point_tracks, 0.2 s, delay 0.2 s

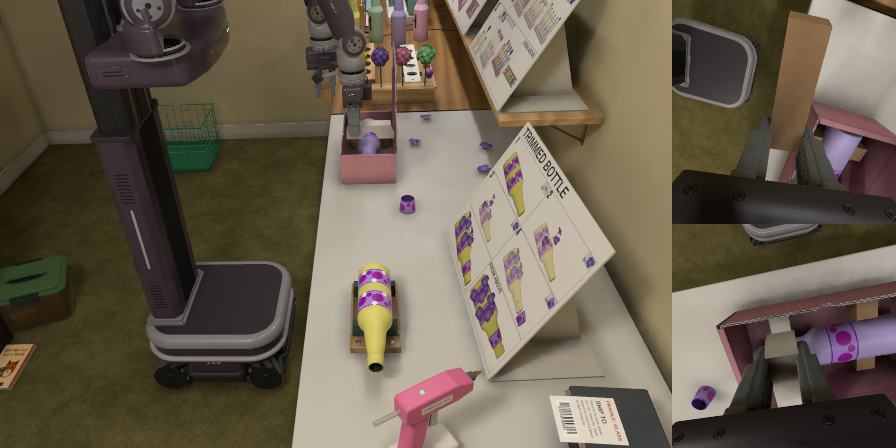R 48 -249 1481, 6 82 58, 5 -58 81, 29. L -29 -374 1626, 5 82 57, 100 -7 2, 29. Base. Camera 777, -5 -82 -57
0: (351.7, 81.4, 1.412)
1: (353.3, 130.3, 1.461)
2: (353.8, 122.0, 1.501)
10: (322.1, 48.1, 1.558)
11: (333.4, 89.8, 1.627)
12: (316.0, 90.9, 1.626)
base: (0.000, 0.000, 0.000)

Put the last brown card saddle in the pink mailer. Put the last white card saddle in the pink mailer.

0: (352.1, 81.7, 1.412)
1: (353.8, 128.1, 1.473)
2: (354.0, 124.6, 1.490)
10: (330.3, 50.6, 1.541)
11: (336.1, 93.7, 1.605)
12: (329.7, 92.8, 1.613)
